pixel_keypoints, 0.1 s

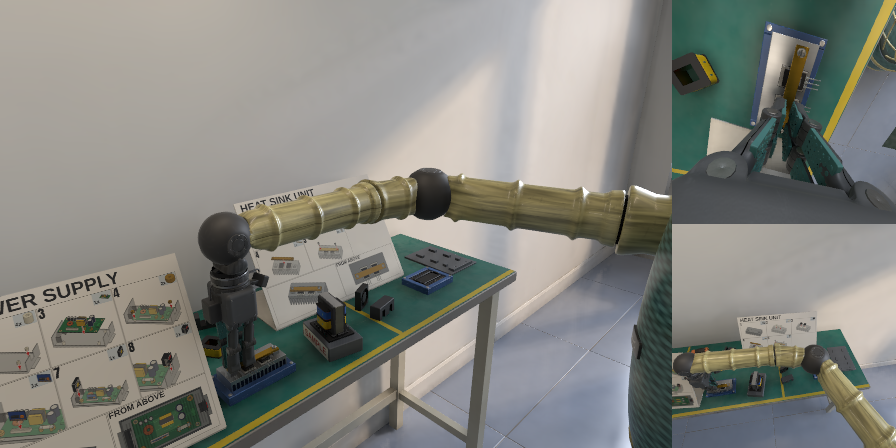R -176 240 828, 2 94 34, 63 25 -73, 8. Base. Camera 566, -2 -94 -33

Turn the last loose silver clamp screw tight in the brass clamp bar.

R397612492403695491404705493 B500500500
